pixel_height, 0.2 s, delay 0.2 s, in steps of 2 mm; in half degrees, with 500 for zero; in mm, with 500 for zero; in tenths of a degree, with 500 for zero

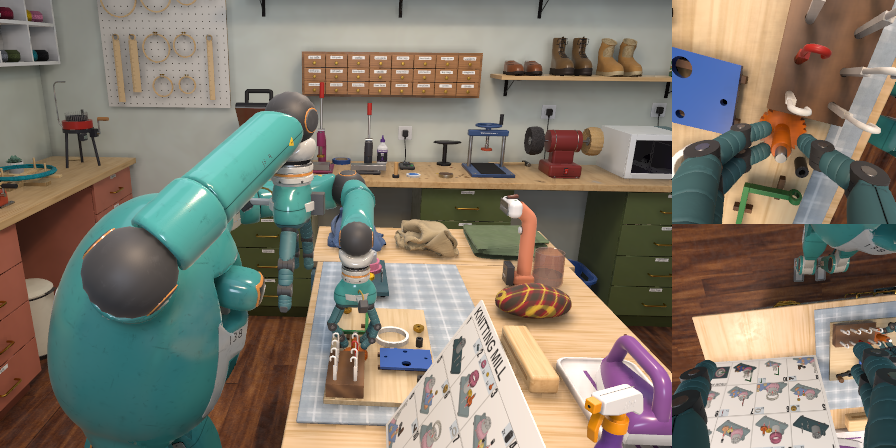R -59 322 741, 0 100 0, 9 0 100, 126, tips 0 -75 146, 12 74 147, -12 74 147. L 45 600 1048, 0 100 0, -99 0 -14, 24, tips 0 21 145, 12 -20 147, -12 -20 146. Base. Camera 1540, 0 30 95, 100 -1 0

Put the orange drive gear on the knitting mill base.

R293278609 L353340470500500500491t500495500i500505500m500504500 B500500500
